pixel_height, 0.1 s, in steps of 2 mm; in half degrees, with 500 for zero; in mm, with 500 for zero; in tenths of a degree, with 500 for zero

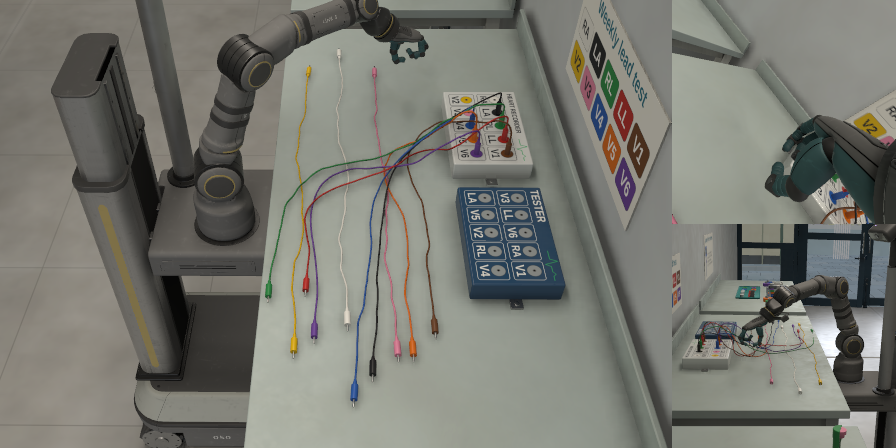R 167 965 1458, 12 99 7, 96 -13 24, 10, tips 15 24 90, 15 56 91, 6 37 62. Base. Camera 1917, -1 72 69, 100 1 0

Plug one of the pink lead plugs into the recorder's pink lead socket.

R389058472530512513501t500500500i500500500m500500500 B500500500
